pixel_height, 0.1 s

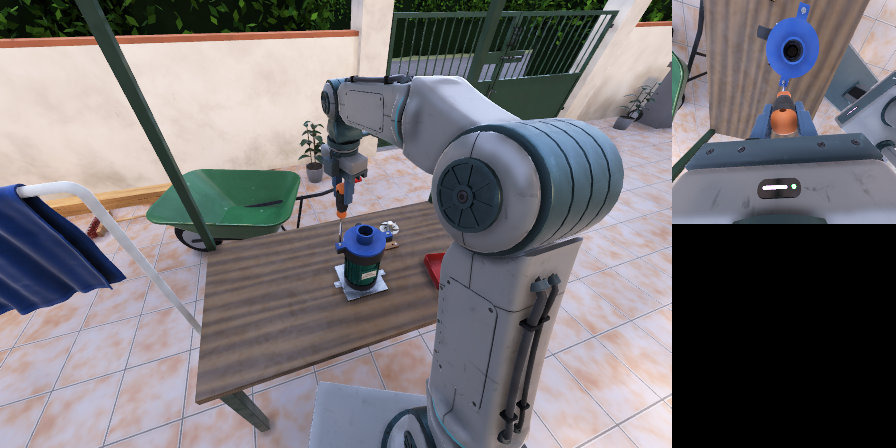R 17 357 499, 1 100 3, 62 2 -79, 31. Base. Head 7 42. Camera 750, 0 67 74, 100 0 0

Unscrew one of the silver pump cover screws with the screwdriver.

R342195392499562501491 B500500500 E499500
